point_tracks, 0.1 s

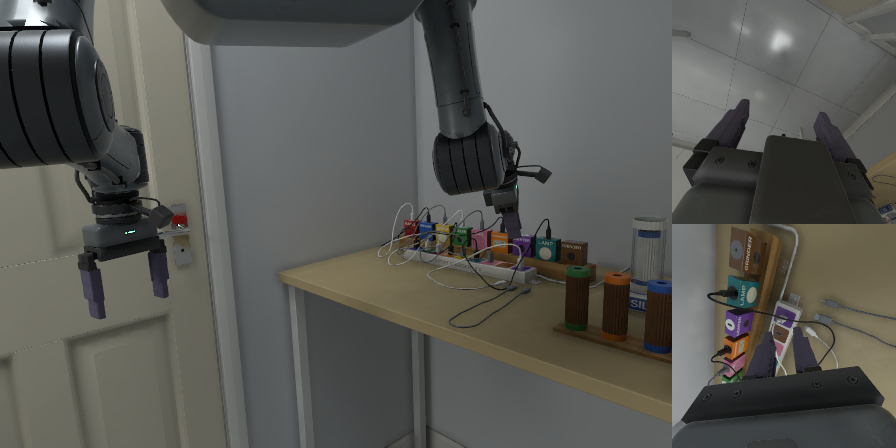R 417 12 1135, 35 84 41, -31 52 -80, 27. L -318 116 751, 6 98 18, 60 -18 78, 94. Base. Camera 375, -6 -98 -18
0: (502.4, 183.3, 1.086)
1: (513.5, 222.9, 1.153)
2: (513.1, 233.5, 1.116)
10: (118.9, 221.8, 0.729)
11: (162.1, 287.7, 0.795)
12: (93.1, 309.7, 0.706)
base: (0.000, 0.000, 0.000)

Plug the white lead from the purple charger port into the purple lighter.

0: (488.5, 187.1, 1.086)
1: (505.3, 224.2, 1.152)
2: (507.5, 234.8, 1.113)
10: (119.1, 221.9, 0.730)
11: (162.3, 287.8, 0.795)
12: (93.3, 309.8, 0.707)
